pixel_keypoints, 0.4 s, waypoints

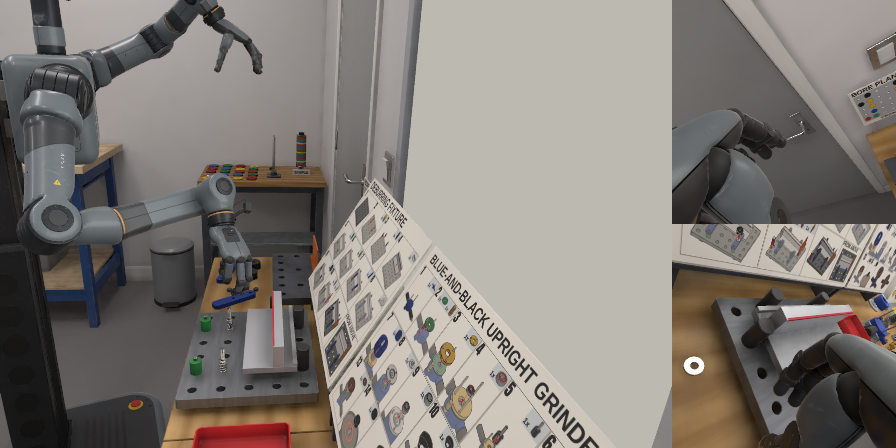R -240 140 1103, -19 93 30, 62 35 -70, 38, tips 16 20 124, 26 74 125, 6 74 125, -13 40 66. L -282 -449 1362, -5 95 32, -91 10 -41, 96, tips 17 13 122, 29 -106 123, 6 -107 125, -18 -107 121. Base. Camera 1412, 4 -95 -32

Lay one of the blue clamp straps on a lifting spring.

R397523585392582585405596583t500500500i500499500m500500500r500500500 L401200500382266500422268500 B500500500
